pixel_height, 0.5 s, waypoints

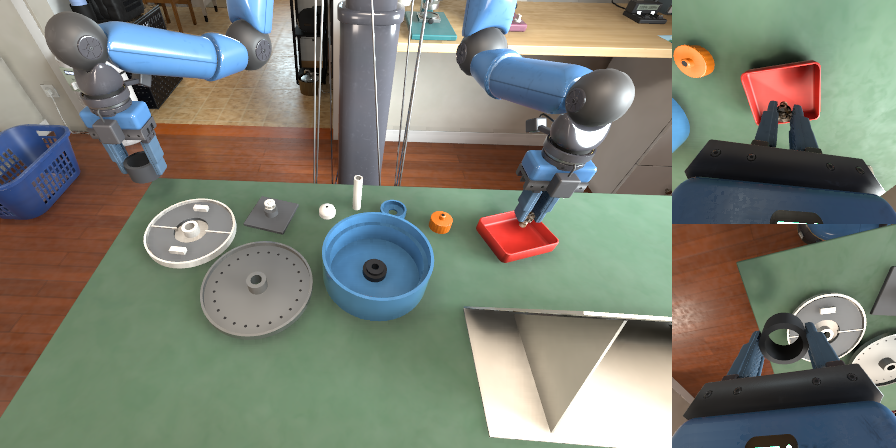R -373 405 529, 0 100 0, 100 0 -5, 58. L 364 444 443, 0 100 0, 100 0 -5, 20. Base. Camera 524, 0 73 68, 100 -1 0

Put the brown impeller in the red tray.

R142164119500500500492 L521223048500500500480 B500500500
